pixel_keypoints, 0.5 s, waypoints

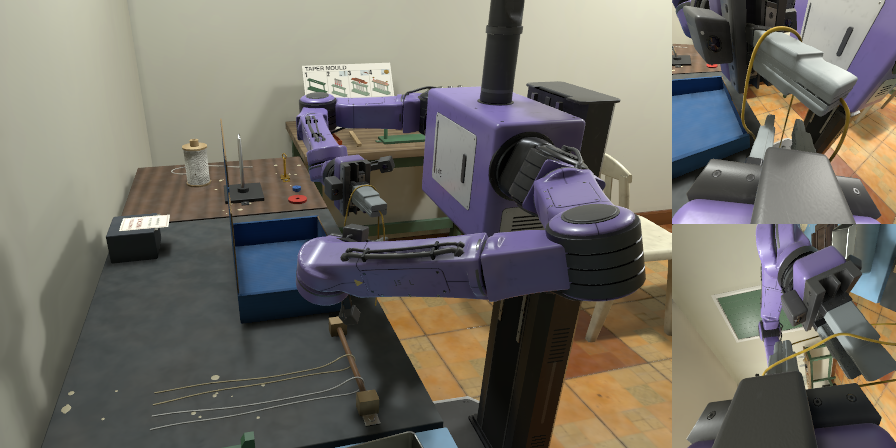R 65 -26 863, 38 43 -82, -2 89 46, 0. L 63 35 926, 38 -14 92, 92 16 -35, 27. Base. Camera 626, 0 -91 -42

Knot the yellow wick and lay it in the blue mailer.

R510434500539466500538483500 L518544533553528529529521529 B500500500
